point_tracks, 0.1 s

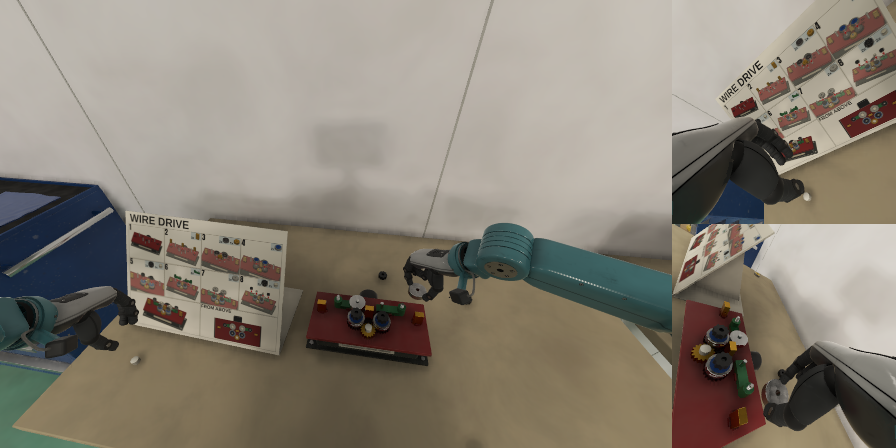R 190 148 549, 0 79 61, -53 -52 67, 20, tips 17 23 124, 16 71 125, 6 45 63. L -408 201 450, -1 79 61, 11 60 -79, 33, tips 16 -23 125, 24 -70 126, 7 -70 126. Base. Camera 599, 0 -79 -61
0: (430.3, 249.4, 0.476)
1: (424.2, 293.4, 0.536)
2: (411.0, 281.4, 0.562)
3: (0.017, 0.023, 0.124)
4: (0.016, 0.071, 0.125)
5: (0.006, 0.045, 0.063)
10: (76.9, 290.1, 0.377)
11: (109.4, 344.0, 0.429)
12: (126.3, 317.2, 0.470)
13: (0.016, -0.023, 0.125)
14: (0.024, -0.070, 0.126)
15: (0.007, -0.070, 0.126)
base: (0.000, 0.000, 0.000)

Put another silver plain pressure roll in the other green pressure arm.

0: (404.0, 252.3, 0.480)
1: (398.8, 293.1, 0.545)
2: (390.4, 286.2, 0.560)
3: (0.018, 0.042, 0.119)
4: (0.018, 0.052, 0.121)
10: (76.8, 290.2, 0.377)
11: (109.4, 344.0, 0.429)
12: (126.3, 317.2, 0.470)
13: (0.015, -0.023, 0.125)
15: (0.007, -0.071, 0.126)
